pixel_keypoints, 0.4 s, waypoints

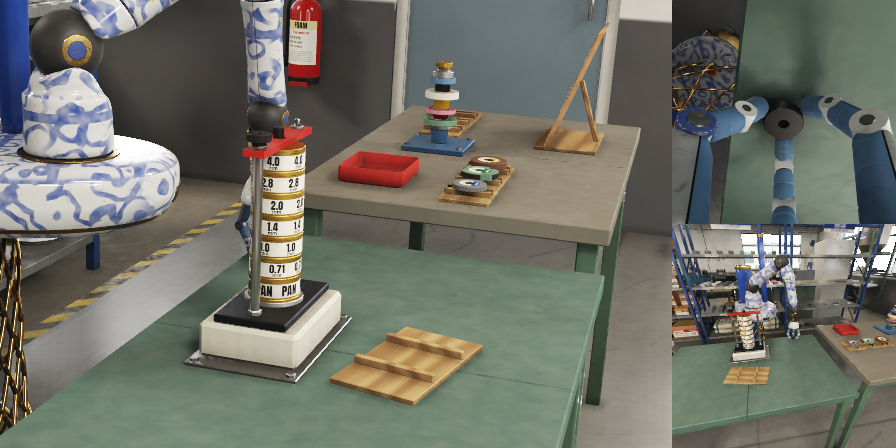R -132 51 2061, -5 96 28, 85 19 -50, 33, tips 0 -24 147, 22 12 147, -22 13 147. Base. Camera 1384, 4 -96 -28

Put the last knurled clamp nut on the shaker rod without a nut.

R430447500420538498435543503t500509497i489494495m511493495 B500500500
